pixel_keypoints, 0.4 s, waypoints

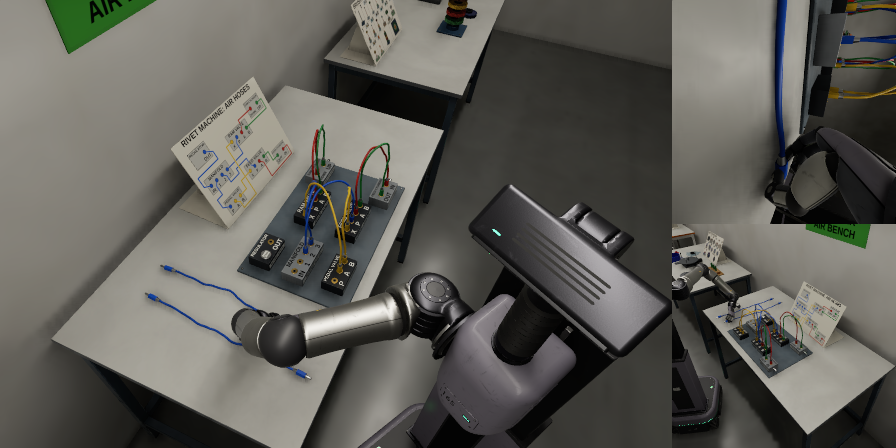R -68 308 1206, 56 76 32, 53 -63 57, 5, tips 14 27 90, 15 52 92, 6 36 62, -8 34 55. Base. Camera 1118, 4 -65 -76

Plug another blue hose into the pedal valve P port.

R446626500471679502475671498t503522486i504479485m500500497r500500497 B500500500
